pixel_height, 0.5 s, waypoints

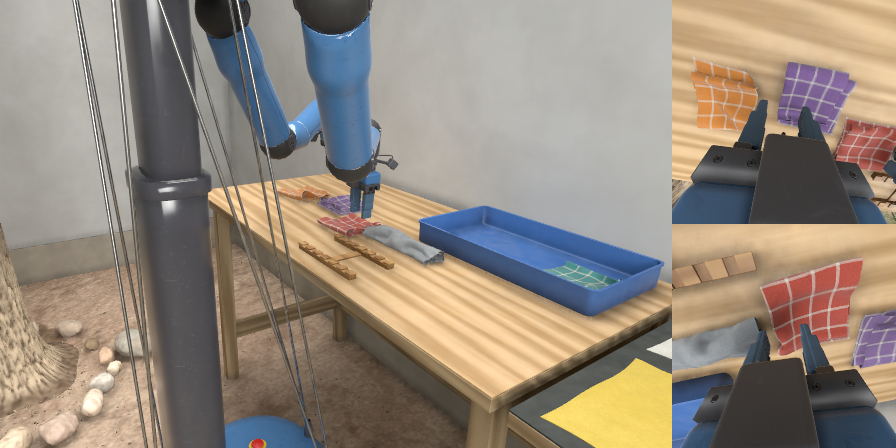R 76 414 1325, -4 100 8, -54 -9 83, 44. L 7 356 1619, 11 98 14, 54 5 -84, 44. Base. Camera 478, 0 32 95, 100 -1 0

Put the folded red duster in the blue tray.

R359226014500500501500 L336167122 B500500500
